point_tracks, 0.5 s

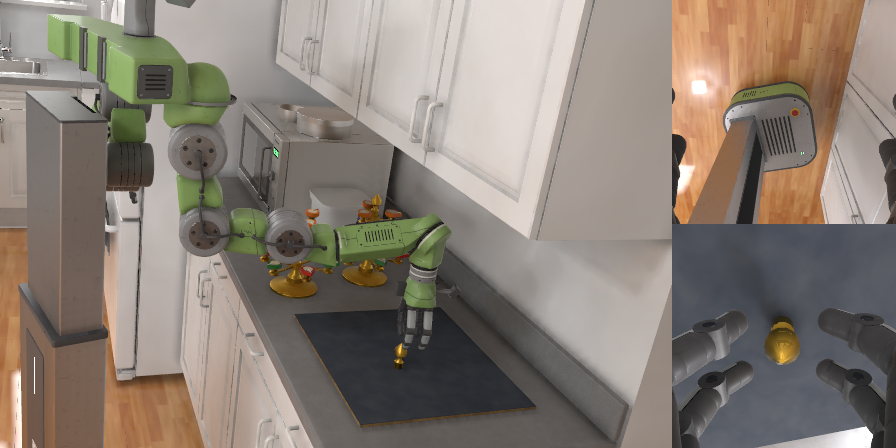R 171 257 1704, -12 93 35, 8 36 -93, 42, tips 18 -29 147, 18 29 147, -18 29 147, -18 -29 147. L -662 -77 2176, -13 93 35, 91 -2 41, 126, tips 18 74 147, 18 -74 147, -18 -74 147, -18 74 147. Base. Camera 893, 13 -93 -35
0: (419.0, 288.7, 1.663)
1: (408.1, 329.8, 1.733)
2: (412.9, 343.3, 1.676)
3: (0.018, -0.029, 0.147)
4: (0.018, 0.029, 0.147)
5: (-0.018, 0.029, 0.147)
6: (-0.018, -0.029, 0.147)
10: (107.3, 156.7, 2.135)
11: (132.1, 196.3, 2.206)
12: (79.8, 196.7, 2.147)
13: (0.018, 0.074, 0.147)
14: (0.018, -0.074, 0.147)
15: (-0.018, -0.074, 0.147)
16: (-0.018, 0.074, 0.147)
base: (0.000, 0.000, 0.000)

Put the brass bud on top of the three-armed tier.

0: (416.6, 303.0, 1.677)
1: (405.7, 343.1, 1.747)
2: (410.4, 357.0, 1.689)
10: (107.3, 156.7, 2.135)
11: (132.2, 196.2, 2.206)
12: (79.8, 196.7, 2.147)
